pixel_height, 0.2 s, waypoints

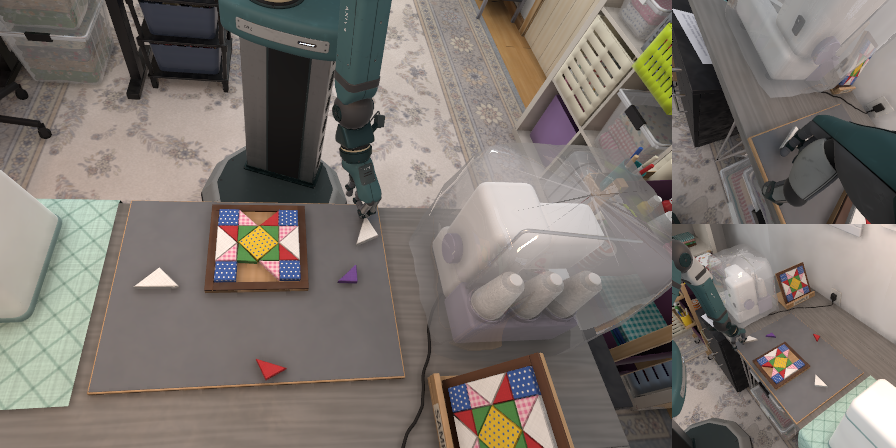R 153 747 549, -12 98 16, 50 20 -84, 27, tips 15 17 124, 15 76 125, 7 43 74. Base. Camera 782, 12 83 54, 99 -14 0

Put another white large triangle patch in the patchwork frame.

R360201040500500500501t500500500i500500500m500500500 B500500500
